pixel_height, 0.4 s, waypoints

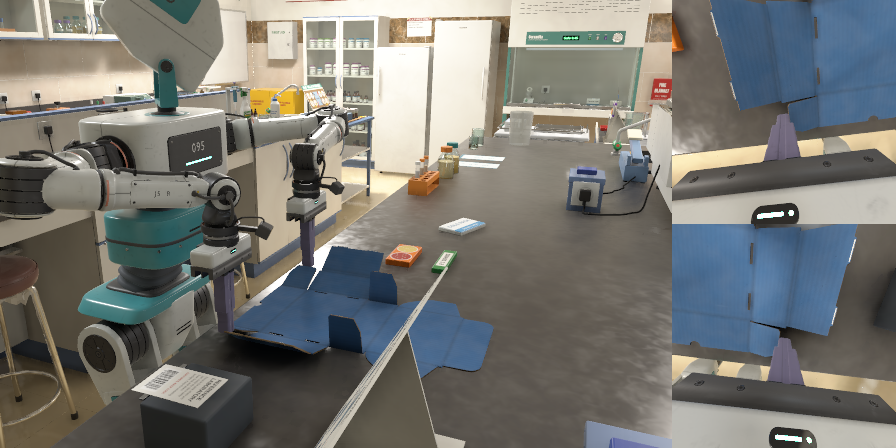R -206 499 981, 0 100 -1, -39 -1 -92, 0. L -68 499 1323, 0 100 1, -38 1 -92, 0. Base. Camera 544, 0 29 96, 100 0 0

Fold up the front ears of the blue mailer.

R223341015501500500501 L309270015499500501501 B500500500
